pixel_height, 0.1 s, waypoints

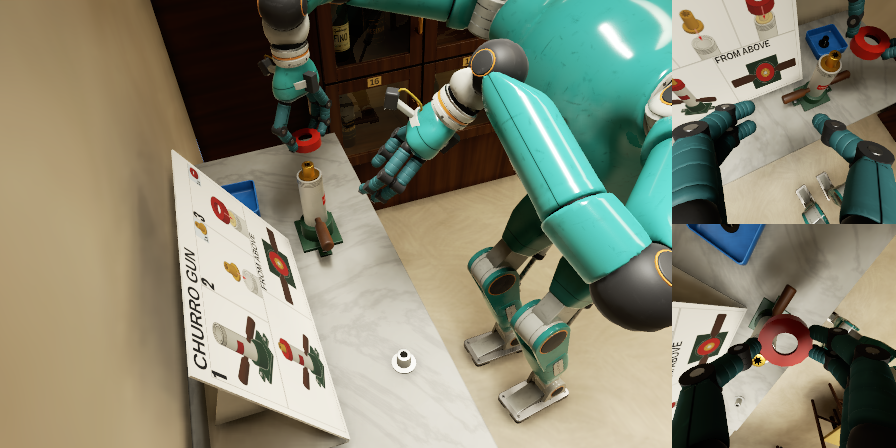R -102 511 776, 1 100 1, 63 -1 78, 47, tips 0 -32 145, 12 32 146, -12 32 146. L 20 485 614, -66 74 12, 19 1 98, 59, tips 0 39 146, 12 -38 147, -12 -37 146. Base. Camera 711, -6 69 72, 100 9 0

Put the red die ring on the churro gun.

R304151197499502501486t500530490i500476494m500475493 L375174226500500500500t500500500i500500499m500500500 B500500500
